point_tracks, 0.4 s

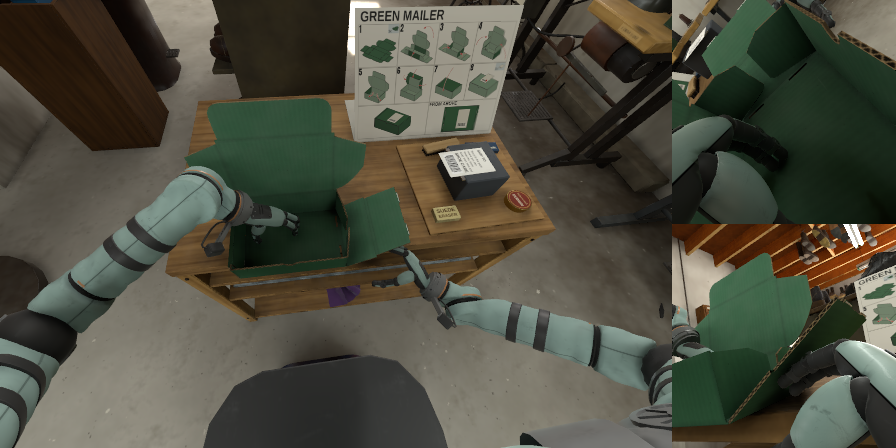R 85 90 557, -98 7 20, -8 -100 -4, 64, tips 12 0 105, 17 75 106, 3 78 105. L -133 26 576, -5 48 88, -95 24 -18, 67, tips 13 1 104, 17 -80 105, 3 -79 105. Base. Head -8 46. Camera 535, 4 -49 -87
0: (432.6, 261.9, 0.534)
1: (375.9, 283.4, 0.559)
2: (372.9, 245.2, 0.556)
3: (0.012, 0.000, 0.105)
4: (0.017, 0.075, 0.106)
5: (0.003, 0.078, 0.105)
10: (265.4, 205.4, 0.471)
11: (256.0, 239.3, 0.568)
12: (294.7, 229.6, 0.584)
13: (0.013, 0.001, 0.104)
14: (0.017, -0.080, 0.105)
15: (0.003, -0.079, 0.105)
base: (0.000, 0.000, 0.000)
head: (-0.139, 0.802)

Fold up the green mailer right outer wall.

0: (430.2, 243.5, 0.514)
1: (376.0, 267.5, 0.560)
2: (368.1, 240.0, 0.546)
3: (0.013, 0.010, 0.105)
4: (0.018, 0.071, 0.106)
5: (0.003, 0.073, 0.105)
10: (268.6, 207.6, 0.483)
11: (254.9, 241.6, 0.576)
12: (296.9, 231.8, 0.596)
15: (0.002, -0.095, 0.106)
head: (-0.136, 0.801)
